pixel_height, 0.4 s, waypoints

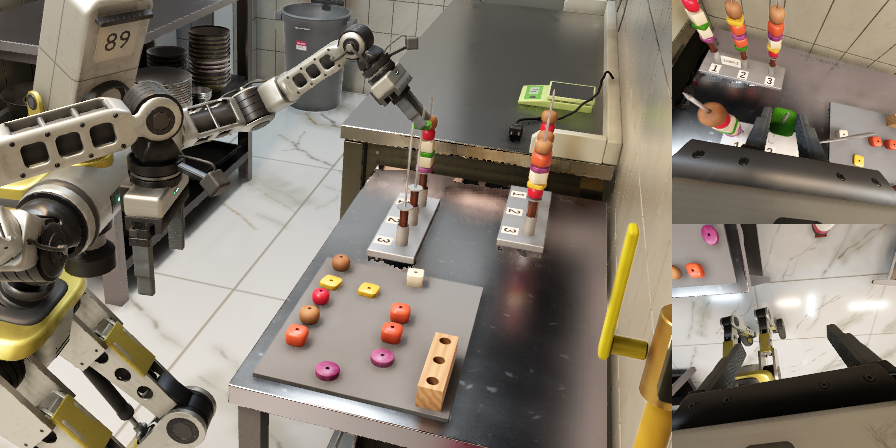R -204 536 901, 0 100 0, -14 0 -99, 110. L 204 553 1549, 69 69 -21, -29 1 -96, 33. Base. Camera 812, 2 46 89, 100 -5 0

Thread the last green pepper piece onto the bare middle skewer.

R162261276500500500500 L419146199500500503497 B500500500
